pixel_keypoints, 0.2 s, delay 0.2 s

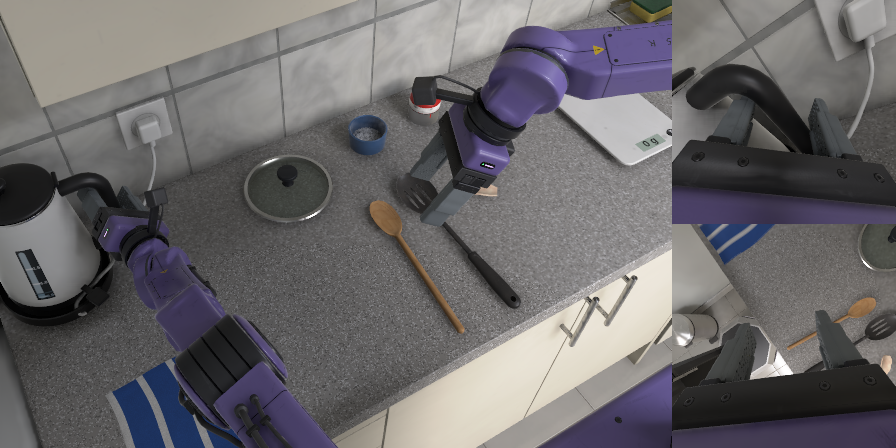R 117 -39 887, -44 59 68, -9 -78 62, 66. L -366 -47 1116, -59 -59 55, 63 8 77, 59. Camera 992, 0 -62 -79

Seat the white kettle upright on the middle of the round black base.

R650356498599492498588415498 L306528489299461491258449496
